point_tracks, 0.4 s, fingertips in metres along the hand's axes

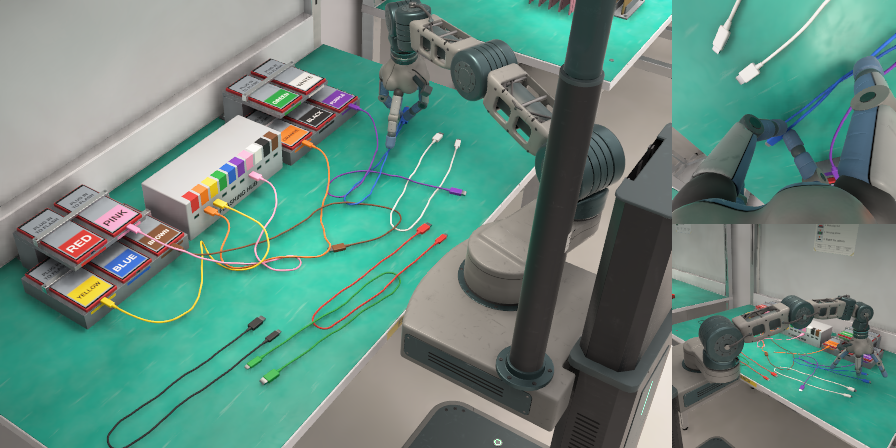R 155 -253 2094, 5 67 74, -95 -20 25, 0, tips 0 -7 157, 112 0 147, 0 11 157, -102 0 154. Base. Camera 1201, 0 -77 -64
0: (403.3, 70.4, 2.006)
1: (407.2, 113.0, 2.092)
2: (398.8, 111.4, 2.097)
3 thumb: (0.000, -0.007, 0.157)
4 index: (0.112, 0.000, 0.147)
5 middle: (0.000, 0.011, 0.157)
6 ring: (-0.102, 0.000, 0.154)
base: (0.000, 0.000, 0.000)

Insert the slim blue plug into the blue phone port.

0: (399.8, 74.1, 1.923)
1: (403.2, 117.6, 2.011)
2: (394.2, 116.7, 2.014)
3 thumb: (0.000, 0.015, 0.142)
4 index: (0.100, 0.000, 0.154)
5 middle: (0.000, -0.022, 0.132)
6 ring: (-0.098, 0.000, 0.155)
